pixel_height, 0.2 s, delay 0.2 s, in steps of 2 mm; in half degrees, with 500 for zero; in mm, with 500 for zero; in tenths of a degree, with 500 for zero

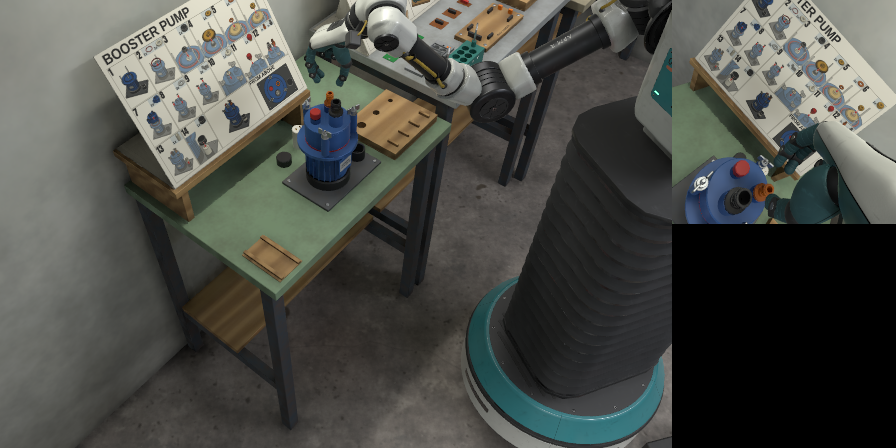R -16 838 1071, 0 100 0, -92 0 40, 30, tips 15 24 124, 24 70 125, 6 69 125, -10 40 66, -22 39 59. Base. Camera 1898, 0 77 63, 100 0 0

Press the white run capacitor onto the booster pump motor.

R326081520500500500501t500500500i500500500m500501500r500500501l500500500 B500500500
